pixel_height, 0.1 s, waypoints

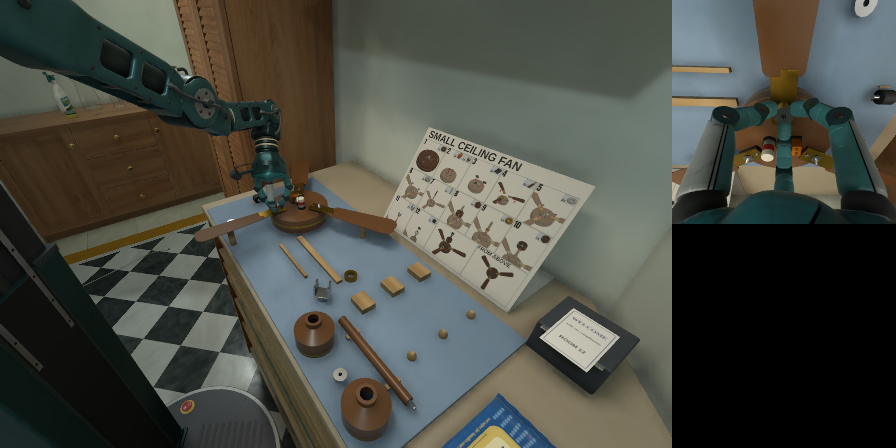R -185 477 772, 0 100 0, -8 0 100, 17, tips 0 -17 151, 15 8 151, -14 8 151. Base. Camera 566, -1 58 81, 100 2 0

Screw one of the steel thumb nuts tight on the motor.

R274203090500495500501t500499500i501500500m499500500 B500500500
